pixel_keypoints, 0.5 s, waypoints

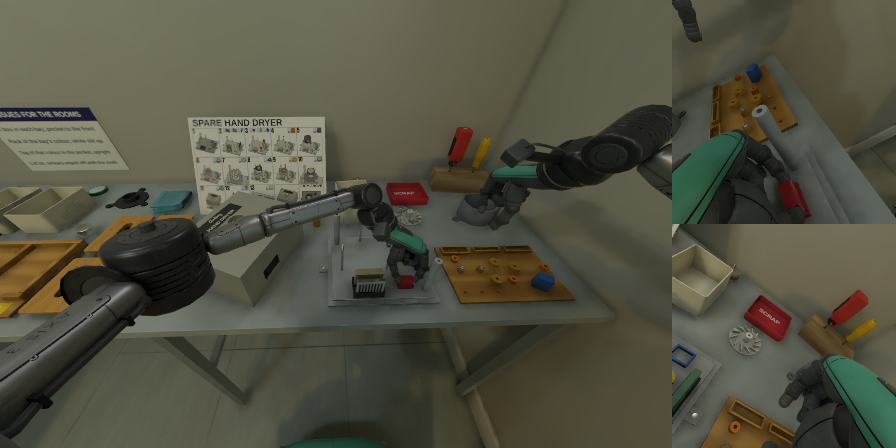R 315 -18 460, -1 75 66, 2 -66 75, 22, tips 15 21 124, 15 73 126, 7 43 74, -10 40 66, -21 40 59. L 161 124 519, 2 90 44, -100 3 -2, 12, tips 17 -30 123, 17 -69 125, 7 -45 63, -10 -43 56, -22 -42 51. Base. Camera 478, 0 -75 -66

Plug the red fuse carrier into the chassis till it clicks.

R597397642585481618577462619t500496500i500503500m500500500r500500500l500500499 L577501474559572476579571477t499512500i499491500m500501505r500503504l500501503 B500500500
